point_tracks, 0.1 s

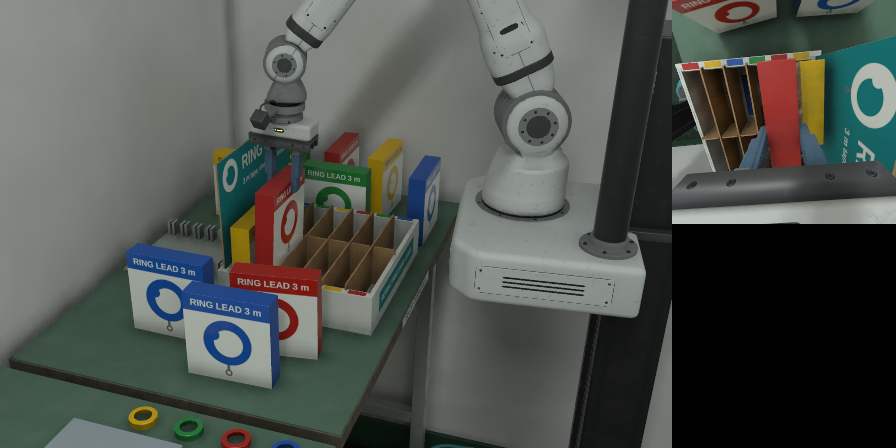R -94 -74 1460, -4 90 44, -94 -18 28, 35. Base. Camera 772, 1 -90 -43
0: (283.5, 117.5, 1.406)
1: (296.8, 184.1, 1.452)
2: (268.2, 178.8, 1.467)
base: (0.000, 0.000, 0.000)

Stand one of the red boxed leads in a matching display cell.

0: (283.3, 135.1, 1.421)
1: (295.4, 200.2, 1.467)
2: (269.2, 195.3, 1.481)
